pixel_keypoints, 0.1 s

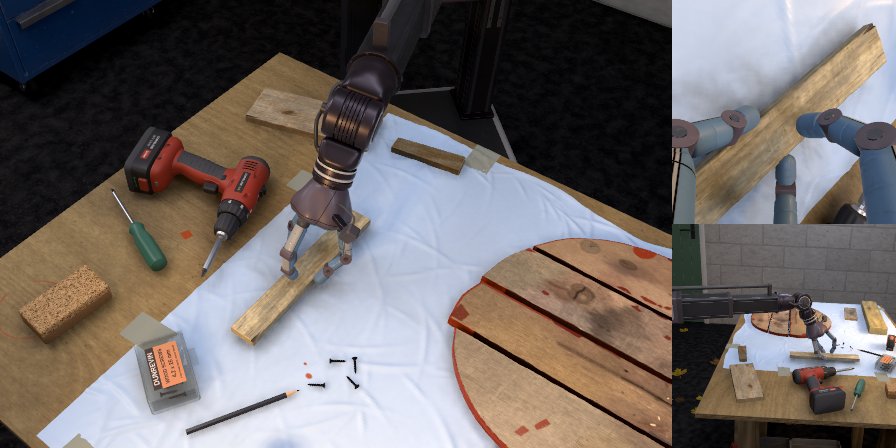R -53 68 1124, -31 86 40, -95 -31 -5, 37, tips 0 -30 146, 17 10 143, -26 17 147. Camera 918, 0 -67 -75

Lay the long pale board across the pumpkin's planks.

R488442481477556481450542482t500508498i500500500m508489497
